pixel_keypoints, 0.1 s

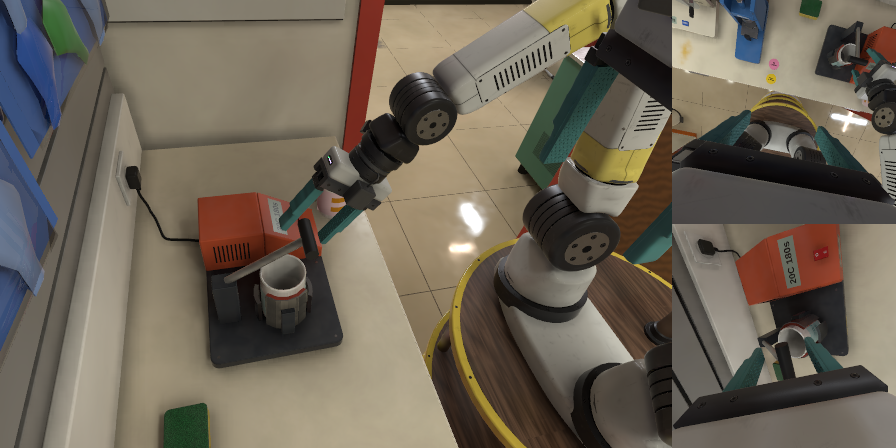R -48 6 692, -63 62 47, 74 29 61, 70. L 223 -26 361, -8 67 73, -24 -73 64, 110. Camera 739, 9 -67 -73

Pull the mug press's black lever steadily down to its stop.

R533398473458460468506490482 L856253500715384500814541500
